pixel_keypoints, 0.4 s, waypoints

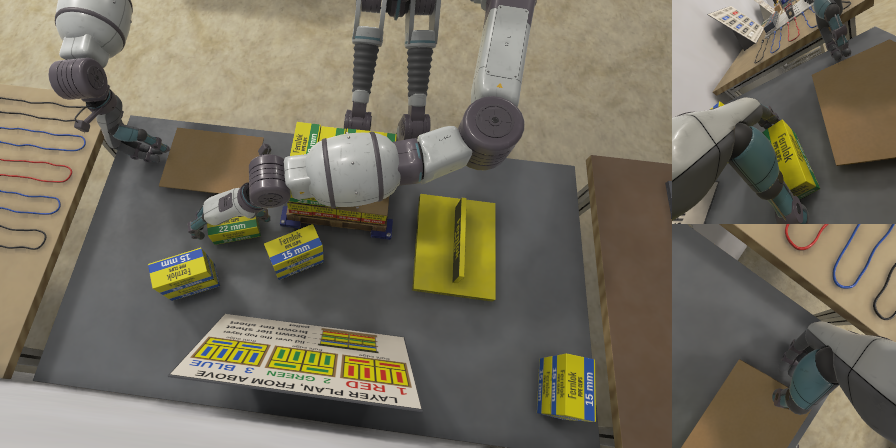R -464 -189 1130, 73 34 59, -67 20 71, 34, tips 21 31 153, 30 85 155, 6 85 155. L -254 0 1071, -1 38 93, 98 -17 9, 119, tips 21 23 146, 30 -139 148, 6 -139 149. Camera 1037, 1 -38 -93

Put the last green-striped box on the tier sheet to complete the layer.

R274358500327384498317396503t500500500i500501500m500501500 L386469504t500491506i500512506m500510505
